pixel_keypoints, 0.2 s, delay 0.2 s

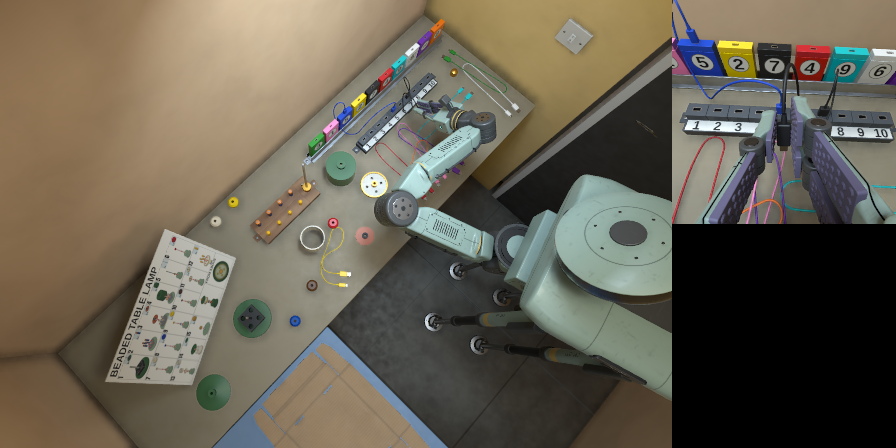R 276 -374 1393, -59 -41 70, 68 -72 14, 12. Base. Camera 1440, 1 -23 -97

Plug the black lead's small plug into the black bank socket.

R595335518563313496568306495 B500500500
